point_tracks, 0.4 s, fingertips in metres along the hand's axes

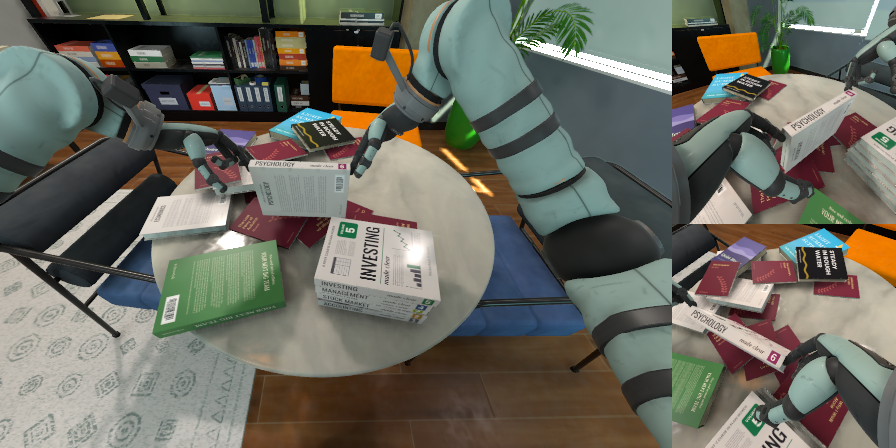R 33 -89 386, -51 84 18, -8 -26 96, 41, tips 13 3 104, 13 76 106, 5 37 63. L -167 -81 393, 58 74 34, -31 59 -75, 41, tips 13 -3 104, 13 -75 105, 5 -37 62. Base. Head -3 24. Camera 1144, 2 -68 -73
0: (395.8, 100.6, 0.365)
1: (358.3, 169.6, 0.357)
2: (352.1, 168.2, 0.416)
3 thumb: (0.013, 0.003, 0.104)
4 index: (0.013, 0.076, 0.106)
5 middle: (0.005, 0.037, 0.063)
10: (176.3, 109.6, 0.352)
11: (222.7, 182.8, 0.370)
12: (245.5, 166.9, 0.415)
13 thumb: (0.013, -0.003, 0.104)
14 index: (0.013, -0.075, 0.105)
15 middle: (0.005, -0.037, 0.062)
base: (0.000, 0.000, 0.000)
head: (-0.044, 0.415)

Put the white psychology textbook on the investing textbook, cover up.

0: (437.1, 55.9, 0.296)
1: (388.9, 138.6, 0.289)
2: (377.0, 142.1, 0.347)
4 index: (0.019, 0.074, 0.106)
10: (179.0, 62.1, 0.294)
11: (229.2, 153.1, 0.308)
12: (258.3, 138.3, 0.354)
13 thumb: (0.014, -0.003, 0.104)
14 index: (0.020, -0.080, 0.105)
base: (0.000, 0.000, 0.001)
